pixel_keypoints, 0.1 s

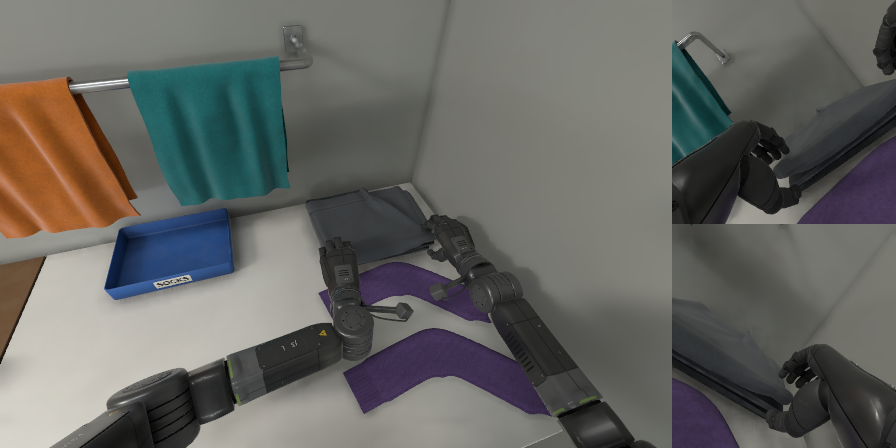R 234 40 785, -17 6 98, -19 -98 3, 46, tips 15 16 125, 21 76 126, 4 76 125, -12 76 122, -27 79 109. L 17 90 735, -9 4 99, 10 99 -4, 44, tips 15 -17 124, 21 -76 125, 4 -76 125, -13 -76 121, -27 -78 109. Base. Head -6 45. Camera 1447, 0 -70 -71

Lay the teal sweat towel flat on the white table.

R622526470597543475593508474t500501500i500500500m499501500r500500500l500500500 L516568467509584472507537473t500500500i500499500m500499500r500500500l500500500 B500500500
